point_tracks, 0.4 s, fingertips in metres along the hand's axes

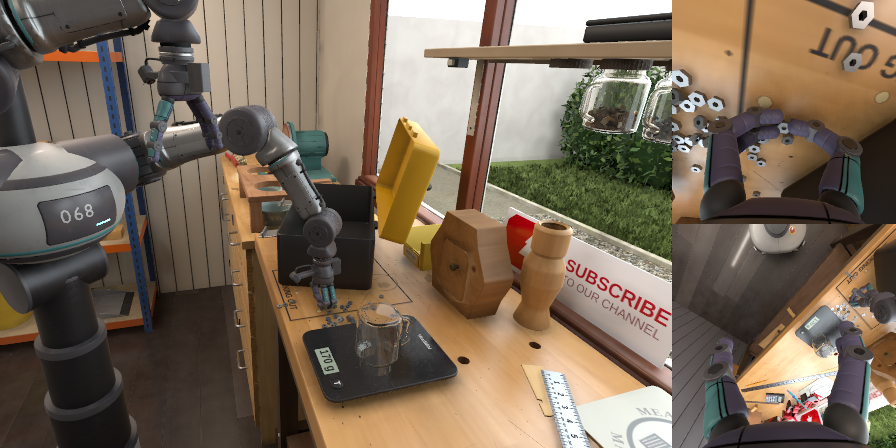R -186 -96 511, -3 93 37, 46 -31 83, 83, tips 0 -50 96, 8 49 97, -8 49 97. L -29 166 834, -3 93 37, -48 -34 81, 4, tips 0 8 83, 8 -6 84, -8 -8 85. Camera 462, 3 -93 -37
0: (174.4, 40.6, 0.467)
1: (150.8, 153.3, 0.468)
2: (214.5, 140.0, 0.554)
3 thumb: (0.000, -0.050, 0.096)
4 index: (0.008, 0.049, 0.097)
5 middle: (-0.008, 0.049, 0.097)
10: (321.7, 251.2, 0.790)
11: (318.0, 301.7, 0.844)
12: (323.3, 307.6, 0.824)
13 thumb: (0.000, 0.008, 0.083)
14 index: (0.008, -0.006, 0.084)
15 middle: (-0.008, -0.008, 0.085)

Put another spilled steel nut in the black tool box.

0: (174.3, 40.6, 0.467)
1: (150.8, 153.3, 0.468)
2: (214.5, 140.0, 0.554)
10: (322.5, 220.6, 0.775)
11: (319.1, 274.4, 0.828)
12: (323.8, 279.0, 0.811)
13 thumb: (0.000, 0.007, 0.083)
14 index: (0.008, -0.005, 0.084)
15 middle: (-0.008, -0.006, 0.083)
